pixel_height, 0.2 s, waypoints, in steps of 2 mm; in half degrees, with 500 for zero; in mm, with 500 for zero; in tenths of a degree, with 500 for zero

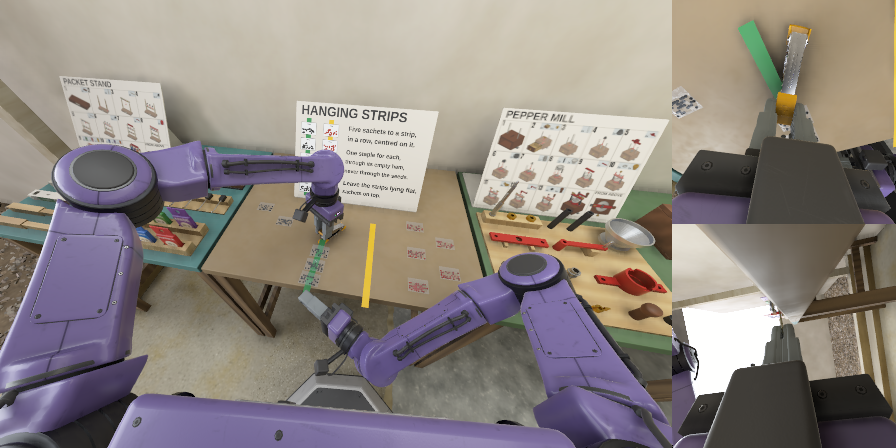R -75 544 218, -76 0 65, 0 100 0, 2. L -35 503 396, -5 100 -5, 69 0 -73, 20. Base. Camera 1307, 0 76 64, 100 0 0

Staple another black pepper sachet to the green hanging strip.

R305297381500500500499 L322233402500500500480 B500500500
